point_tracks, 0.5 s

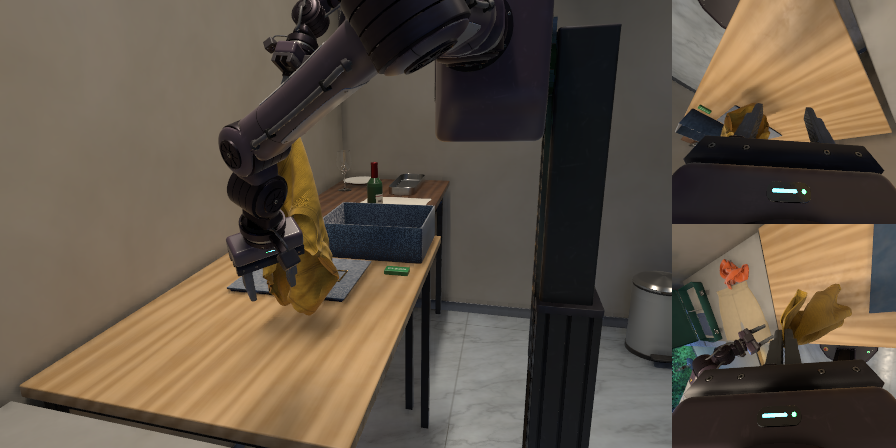R -112 -246 1065, -28 95 -14, 38 24 89, 2. L -109 104 859, 1 73 68, -90 31 -32, 59. Base. Camera 1333, -4 -96 -27
0: (297.9, 54.0, 1.082)
1: (278.8, 103.2, 1.055)
2: (283.8, 108.0, 1.075)
10: (263.2, 233.6, 0.777)
11: (248.3, 292.6, 0.846)
12: (292.4, 276.4, 0.872)
base: (0.000, 0.000, 0.000)

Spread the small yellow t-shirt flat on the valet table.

0: (297.7, 53.1, 1.081)
1: (280.7, 103.1, 1.054)
2: (281.8, 106.7, 1.074)
10: (277.5, 242.3, 0.774)
11: (260.3, 291.1, 0.858)
12: (304.9, 277.3, 0.877)
